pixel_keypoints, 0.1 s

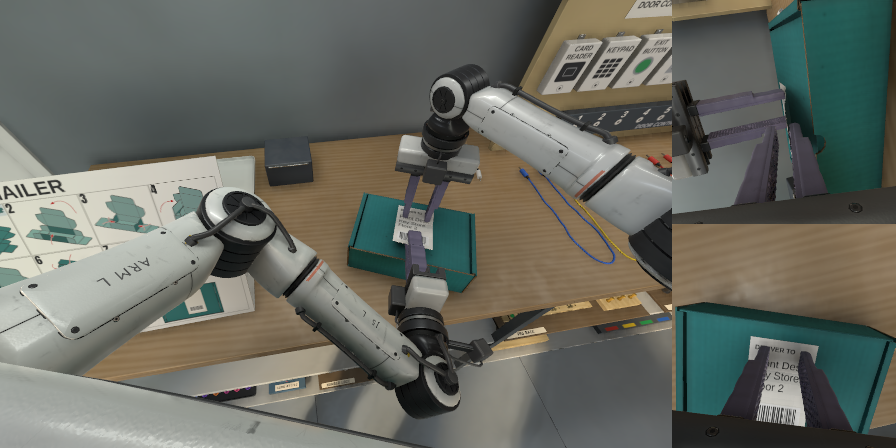R 172 -25 608, 0 62 79, 96 21 -16, 34. L 147 34 549, 14 -64 76, -6 76 65, 14. Base. Head 10 52. Camera 554, 0 -62 -79

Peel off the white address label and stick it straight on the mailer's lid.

R595418505567478504593486504 L580602499574534500578515500 B500500500 E499499
